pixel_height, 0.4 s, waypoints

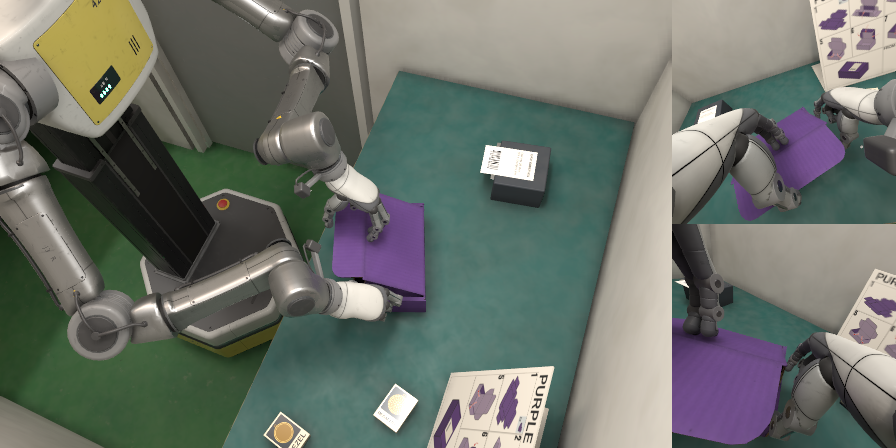R -70 1103 422, 7 95 30, 97 0 -23, 43, tips 12 10 131, 16 92 132, 7 47 80, -11 43 72. L -106 1010 536, -27 95 -17, -96 -25 15, 69, tips 12 -8 134, 26 -93 136, 6 -94 136, -11 -43 72. Base. Camera 1188, -12 87 47, 99 13 0

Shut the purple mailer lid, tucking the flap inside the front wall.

R373299075500500498501t500499500i500499500m500500501r500501500 L353225190501500503499t500500500i500500500m500500500r500500499 B500500500
